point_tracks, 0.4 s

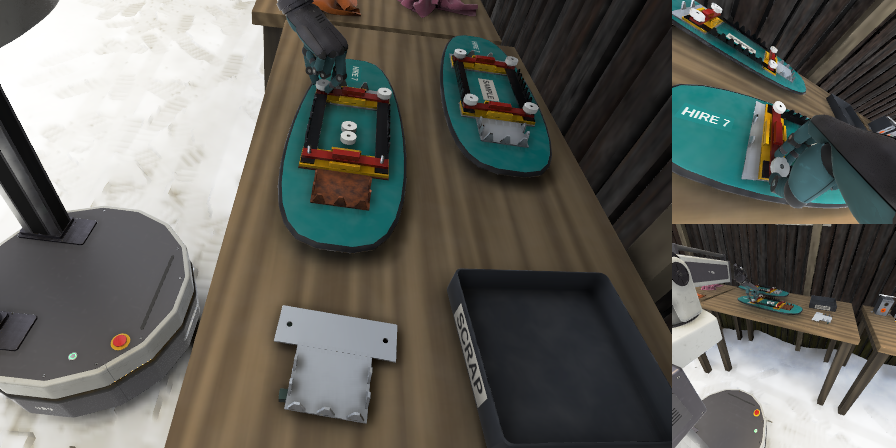R -24 -275 820, -12 67 73, 86 44 -27, 19, tips 15 30 122, 24 64 123, 5 65 123, -8 29 66, -16 31 57. Base. Camera 1338, 10 -67 -73
0: (329.2, 16.2, 0.733)
1: (313.8, 76.7, 0.825)
2: (331.1, 83.8, 0.815)
3: (0.015, 0.030, 0.122)
4: (0.024, 0.064, 0.123)
5: (0.005, 0.065, 0.123)
6: (-0.008, 0.029, 0.066)
7: (-0.016, 0.031, 0.057)
base: (0.000, 0.000, 0.000)

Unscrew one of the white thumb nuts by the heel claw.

0: (328.2, 16.1, 0.732)
1: (315.9, 80.5, 0.817)
2: (327.9, 79.8, 0.823)
3: (0.016, 0.044, 0.118)
4: (0.022, 0.056, 0.121)
5: (0.006, 0.058, 0.120)
6: (-0.008, 0.029, 0.063)
7: (-0.016, 0.031, 0.058)
